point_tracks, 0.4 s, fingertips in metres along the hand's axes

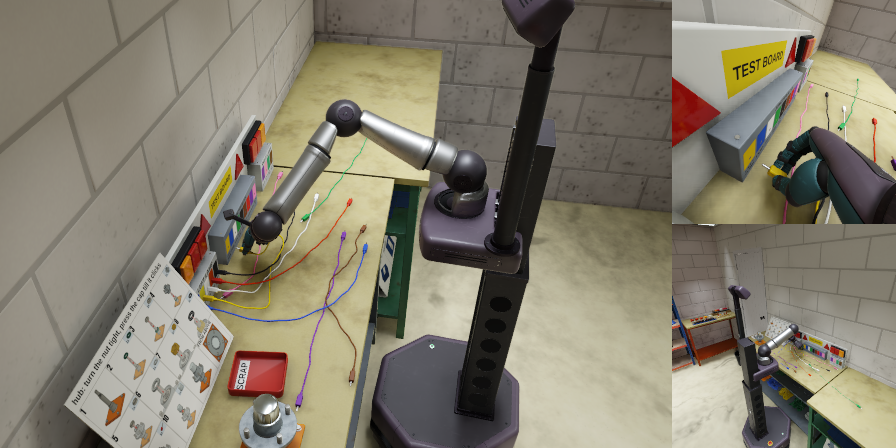R -262 71 1769, -40 69 60, 11 -62 78, 6, tips 15 35 124, 23 56 126, 7 56 126, -10 43 56, -22 42 51. Base. Camera 2070, 0 -78 -62
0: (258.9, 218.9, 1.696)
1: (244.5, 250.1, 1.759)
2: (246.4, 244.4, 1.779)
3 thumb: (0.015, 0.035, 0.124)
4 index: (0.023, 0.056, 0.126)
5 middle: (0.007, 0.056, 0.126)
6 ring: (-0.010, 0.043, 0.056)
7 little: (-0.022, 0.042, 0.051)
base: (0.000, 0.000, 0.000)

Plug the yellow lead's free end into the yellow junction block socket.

0: (241.0, 213.2, 1.692)
1: (239.0, 247.2, 1.760)
2: (240.7, 242.8, 1.775)
3 thumb: (0.022, 0.080, 0.098)
4 index: (0.019, 0.032, 0.114)
5 middle: (0.004, 0.031, 0.111)
7 little: (-0.021, 0.041, 0.051)
